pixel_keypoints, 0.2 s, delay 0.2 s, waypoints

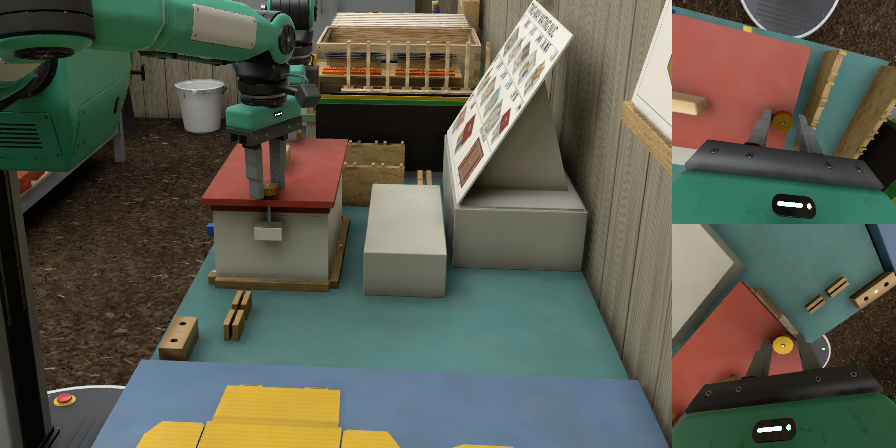R -98 -55 1236, 1 93 36, -58 30 -76, 37. L -74 -162 1514, 0 93 37, 5 -37 93, 37. Base. Camera 1344, 0 -93 -36

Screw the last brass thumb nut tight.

R428318499425433502437451497 L456258500444355493469364507 B500500500
